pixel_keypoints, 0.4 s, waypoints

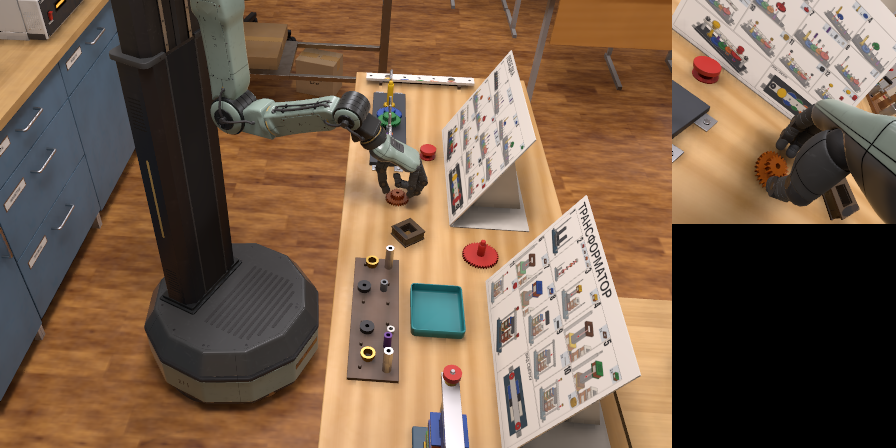R 157 -90 1640, -1 75 66, 100 5 -4, 41, tips 20 27 149, 31 87 150, 8 86 150, -14 49 80. Base. Camera 1053, 2 -75 -66

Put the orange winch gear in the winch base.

R565391504552448503570450504t500509500i500493500m500491500r500500500 B500500500
